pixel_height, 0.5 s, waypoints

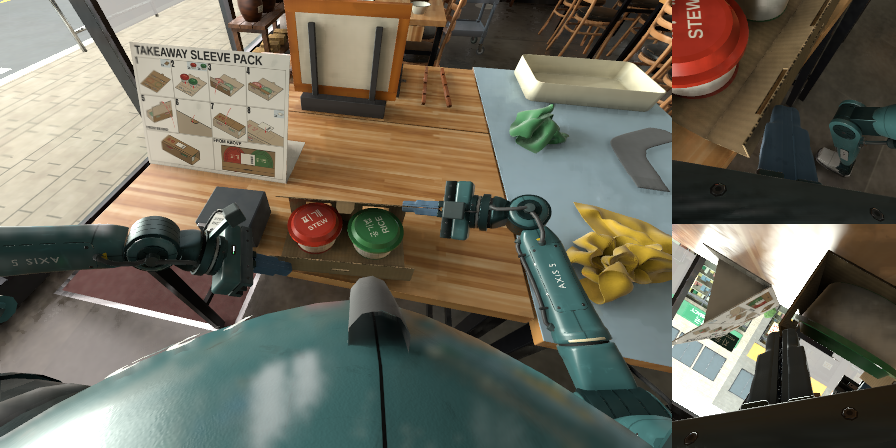R 158 428 382, -85 34 41, -8 68 -73, 1. L -98 443 240, 75 65 16, 21 0 -98, 0. Base. Head 7 52. Camera 507, 0 79 62, 100 0 0

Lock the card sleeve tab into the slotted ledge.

R408206077500500500499 L285250080501500500500
